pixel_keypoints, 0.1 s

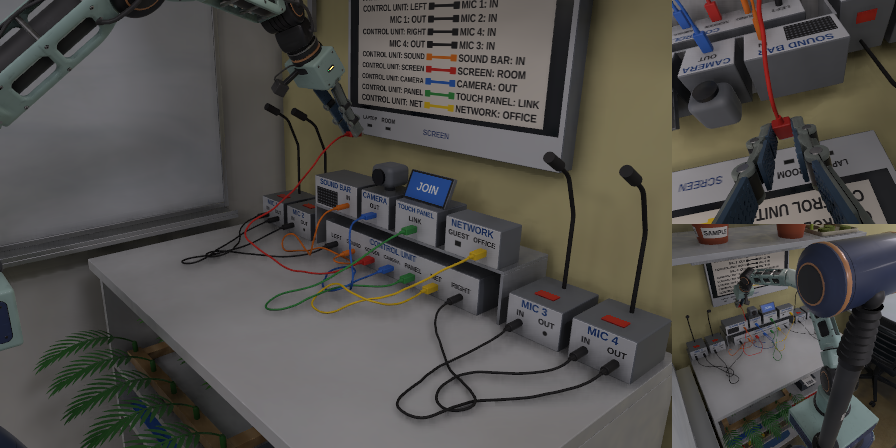R 28 -206 1235, 46 64 62, -66 -22 72, 19. Base. Camera 1309, 0 -95 -32

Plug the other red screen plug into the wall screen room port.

R501286519532351523525350512
